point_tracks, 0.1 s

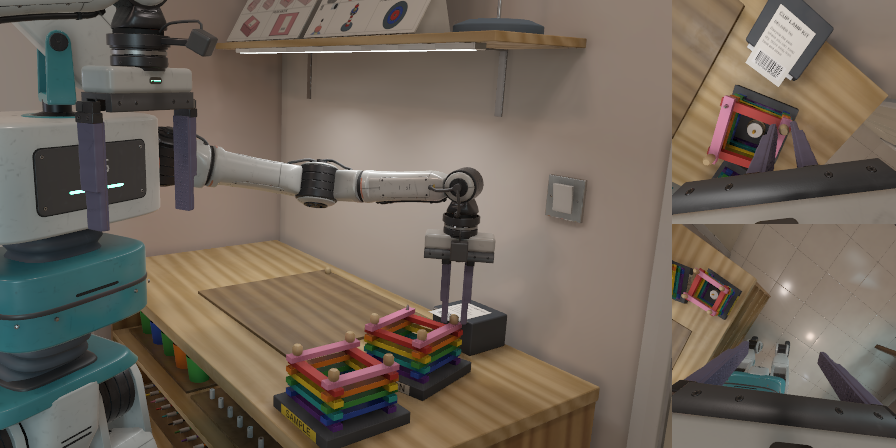R -229 -18 781, -3 97 23, -49 18 -85, 128. L 230 179 1267, -3 97 23, 98 7 -18, 25. Base. Camera 572, 3 -97 -23
0: (140.1, 106.8, 0.754)
1: (186.0, 198.9, 0.844)
2: (94.2, 219.2, 0.718)
10: (457.6, 255.6, 1.240)
11: (465.0, 316.1, 1.263)
12: (441.5, 313.9, 1.271)
base: (0.000, 0.000, 0.000)

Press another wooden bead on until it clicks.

0: (140.2, 107.0, 0.753)
1: (186.0, 199.1, 0.844)
2: (94.3, 219.4, 0.717)
10: (457.5, 255.8, 1.240)
11: (458.4, 315.6, 1.265)
12: (448.0, 314.6, 1.269)
